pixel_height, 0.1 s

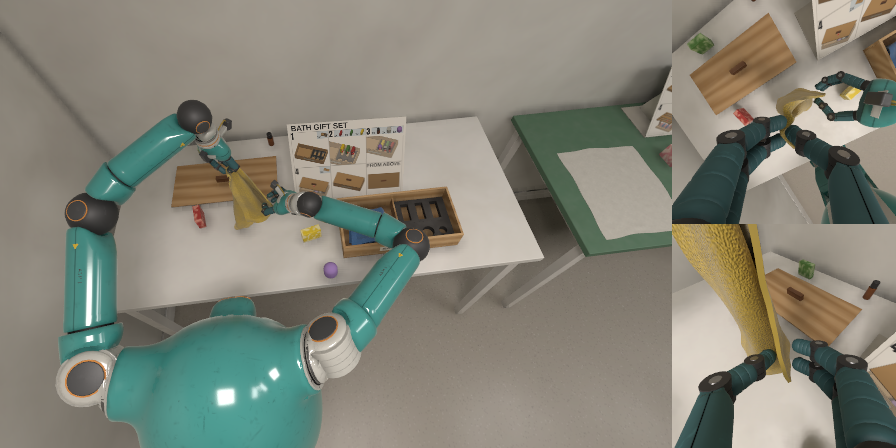R -239 929 629, -65 61 46, 58 0 82, 17, tips 0 -17 145, 12 17 146, -12 16 146. L -325 744 622, -3 98 21, 88 12 -45, 0, tips 0 10 145, 12 -5 147, -12 -4 147. Base. Camera 1101, -1 86 50, 100 2 0

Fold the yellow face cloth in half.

R268201172500500500491t500505500i500496500m500496500 L226167357t500475486i500520489m500521489
